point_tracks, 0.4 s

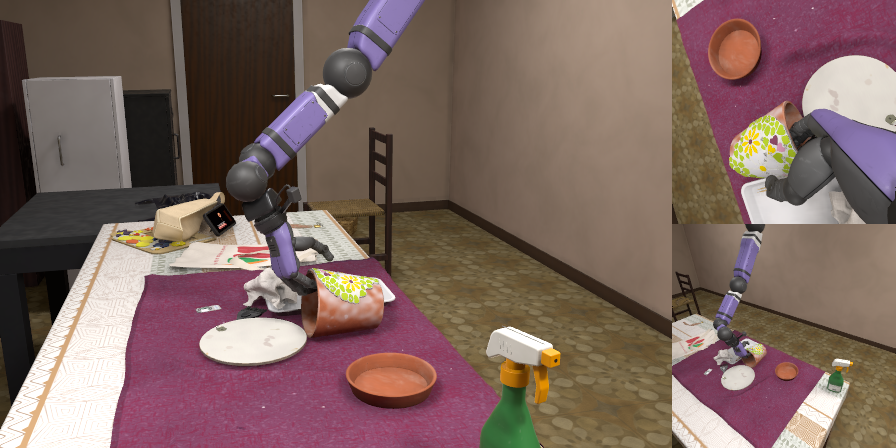R -24 94 1267, 77 33 54, -21 94 -29, 45, tips 15 17 122, 21 77 123, 4 77 123, -12 78 120, -28 80 107. Base. Camera 536, -1 -97 -25
0: (272.9, 251.8, 1.202)
1: (326.5, 255.0, 1.277)
2: (319.6, 286.7, 1.258)
3: (0.015, 0.017, 0.122)
4: (0.021, 0.077, 0.123)
5: (0.004, 0.077, 0.123)
6: (-0.012, 0.078, 0.120)
7: (-0.028, 0.080, 0.107)
base: (0.000, 0.000, 0.000)

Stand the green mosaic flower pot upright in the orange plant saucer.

0: (275.3, 252.9, 1.205)
1: (328.5, 256.4, 1.278)
2: (322.2, 286.1, 1.261)
3: (0.015, 0.018, 0.122)
4: (0.021, 0.076, 0.123)
5: (0.004, 0.075, 0.123)
6: (-0.012, 0.076, 0.120)
7: (-0.028, 0.078, 0.108)
